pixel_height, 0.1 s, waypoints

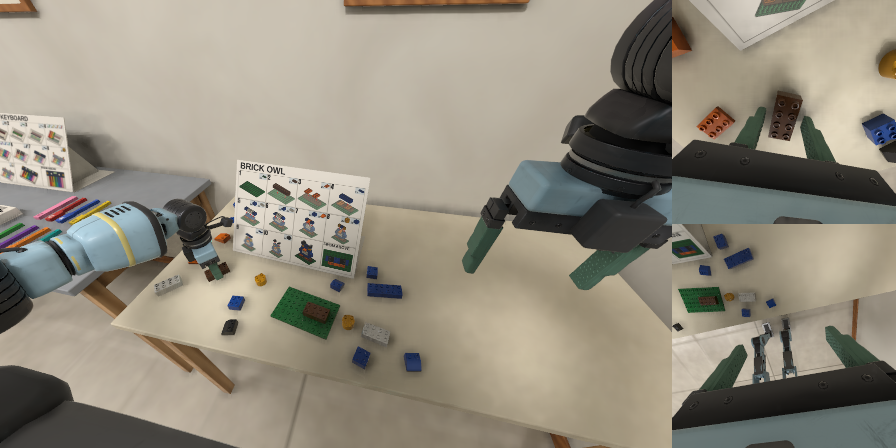R 223 210 165, 0 100 0, 98 0 -19, 110. L -365 546 426, 1 100 0, 61 0 -79, 50. Base. Camera 569, 0 65 76, 100 0 0

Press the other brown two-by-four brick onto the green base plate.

R525268358500500500500 L215269020500500500471 B501500500
